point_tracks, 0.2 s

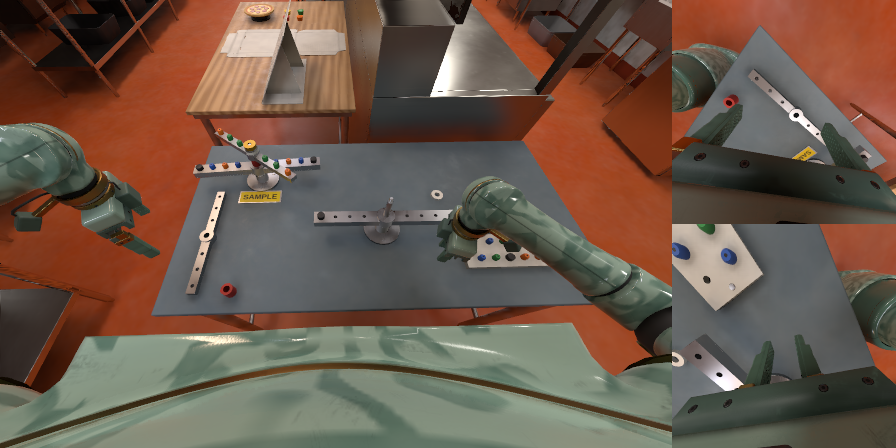R 271 68 584, 0 51 86, -32 82 -48, 30. L -402 13 493, 2 51 86, -52 -73 44, 110. Base. Camera 617, 0 -51 -86
0: (465.7, 226.3, 0.481)
1: (443.6, 241.3, 0.597)
2: (441.6, 258.8, 0.572)
10: (93.7, 194.3, 0.389)
11: (140.5, 207.6, 0.521)
12: (150.6, 253.2, 0.464)
base: (0.000, 0.000, 0.000)

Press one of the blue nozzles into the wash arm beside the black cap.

0: (489.0, 228.8, 0.489)
1: (463.0, 243.2, 0.604)
2: (461.8, 260.5, 0.580)
10: (93.7, 194.2, 0.389)
11: (140.4, 207.5, 0.521)
12: (150.5, 253.1, 0.464)
